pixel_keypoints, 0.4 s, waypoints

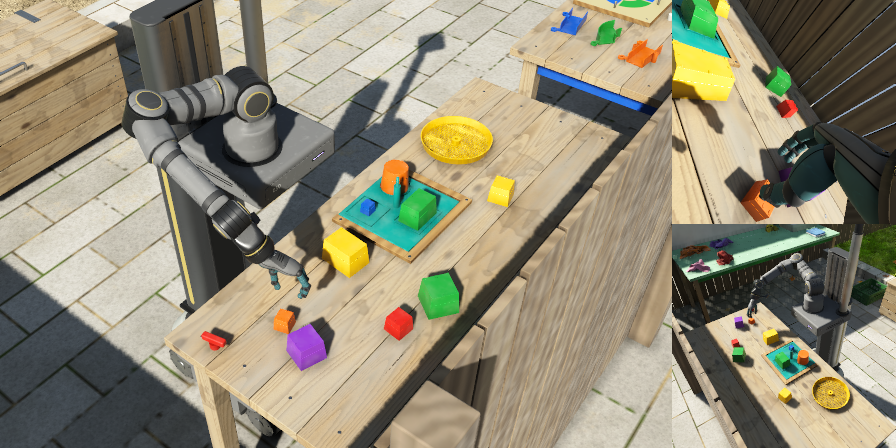R -100 138 1658, 2 72 70, 96 19 -22, 42, tips 13 12 105, 18 67 106, 3 67 106. Base. Camera 1335, -2 -72 -69

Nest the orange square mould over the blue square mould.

R443566502435618502458628501t500500500i500500500m500500500 B500500500
